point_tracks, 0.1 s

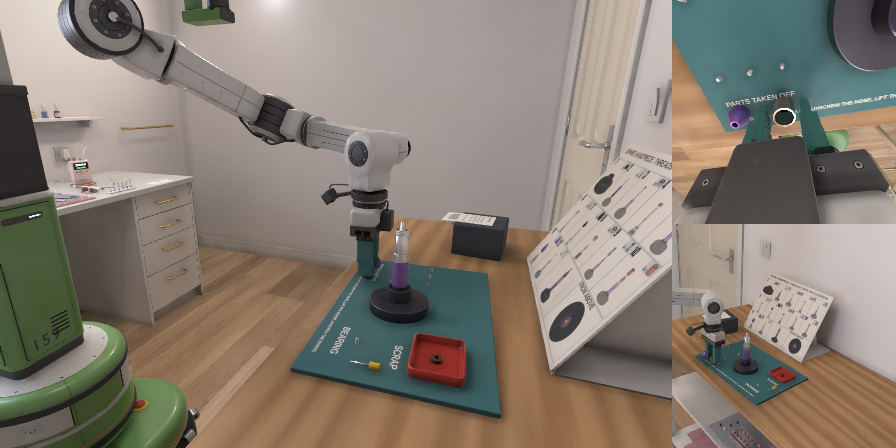R 64 82 772, 1 96 29, -32 28 -90, 37. Base. Camera 340, 0 -96 -29
0: (368.1, 205.6, 0.737)
1: (370.4, 258.6, 0.797)
2: (363.5, 269.3, 0.746)
base: (0.000, 0.000, 0.000)

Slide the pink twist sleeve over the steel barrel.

0: (368.2, 206.7, 0.737)
1: (370.5, 259.6, 0.798)
2: (363.6, 270.3, 0.747)
